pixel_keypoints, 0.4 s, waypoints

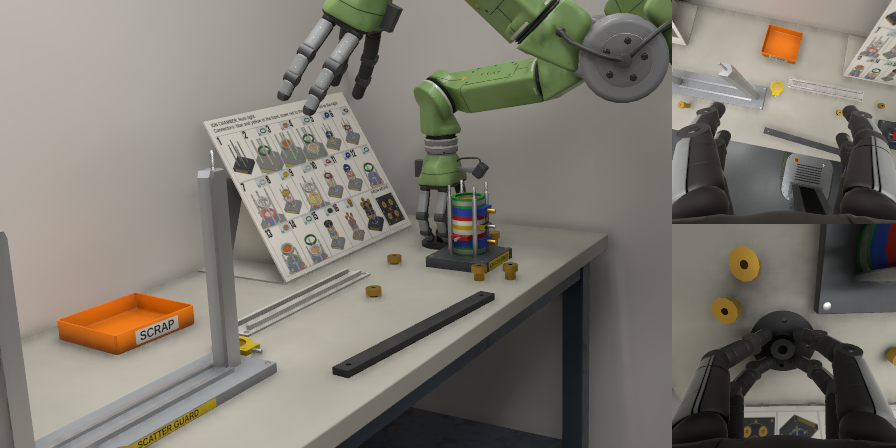R 198 17 1834, 5 97 24, -55 23 -80, 23, tips 18 -21 147, 18 18 147, -18 18 147, -18 -19 147. L -14 -167 1248, -38 83 40, 40 -24 88, 126, tips 18 74 147, 18 -74 147, -18 -74 147, -18 74 147. Base. Camera 478, -5 -97 -23

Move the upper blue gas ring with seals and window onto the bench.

R606366484616458488600468480t500487501i500515501m500515501r500485501 L525168500t500500500r500500500 B500500500
